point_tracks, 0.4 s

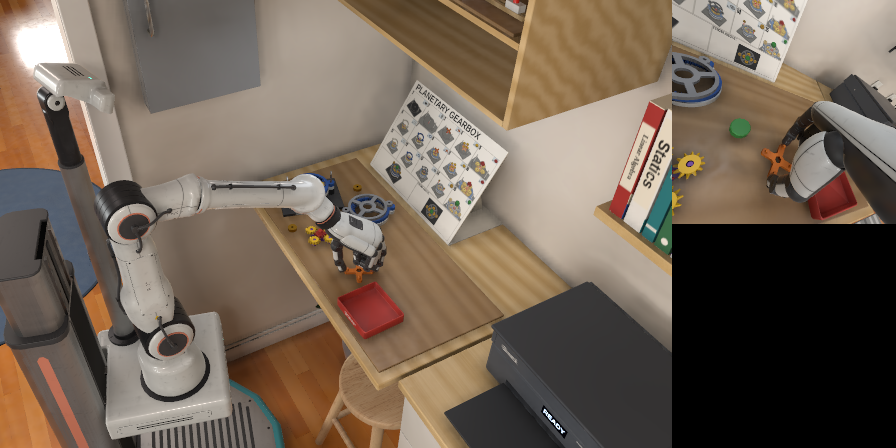R 61 107 1698, 0 74 67, 100 -1 2, 40, tips 21 24 177, 21 108 178, 9 62 95, -14 58 85, -30 57 76. Base. Camera 1245, 1 -75 -67
0: (359.8, 230.3, 1.618)
1: (346.9, 264.6, 1.697)
2: (370.0, 264.4, 1.698)
3: (0.021, 0.024, 0.177)
4: (0.021, 0.108, 0.178)
5: (0.009, 0.062, 0.095)
6: (-0.014, 0.058, 0.085)
7: (-0.030, 0.057, 0.076)
base: (0.000, 0.000, 0.000)

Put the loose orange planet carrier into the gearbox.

0: (355.5, 216.4, 1.619)
1: (345.8, 252.4, 1.696)
2: (362.7, 250.1, 1.702)
3: (0.022, 0.033, 0.176)
4: (0.021, 0.099, 0.177)
5: (0.009, 0.064, 0.090)
6: (-0.014, 0.060, 0.080)
7: (-0.030, 0.059, 0.072)
